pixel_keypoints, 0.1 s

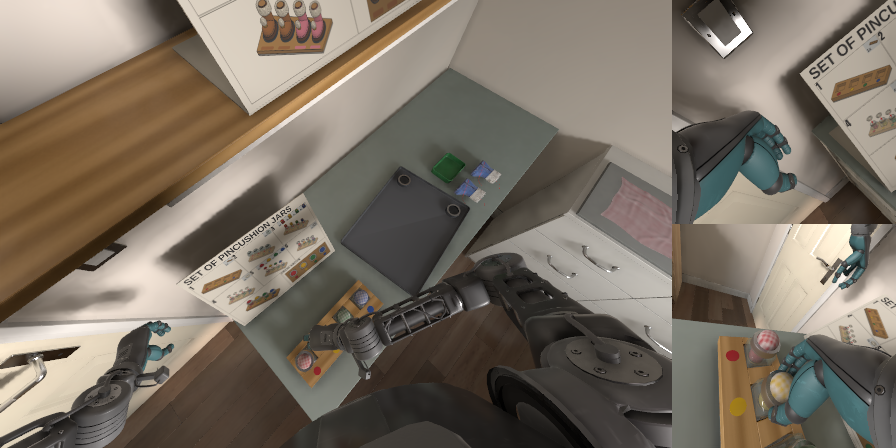R -36 361 705, 1 37 93, -100 6 -2, 50, tips 14 14 125, 24 79 126, 6 79 125, -10 40 63. L -449 305 592, -2 37 93, 58 76 -29, 29, tips 15 -25 124, 24 -69 125, 6 -69 126, -10 -40 66. Base. Head -19 69. Camera 871, 0 -36 -93

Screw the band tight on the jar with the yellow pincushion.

R485678501495675495479663508t502514498i500493499m500493499r500500498 L292679500334685498326656502t500500500i500500501m500500500r500500500 B500500500 E500500
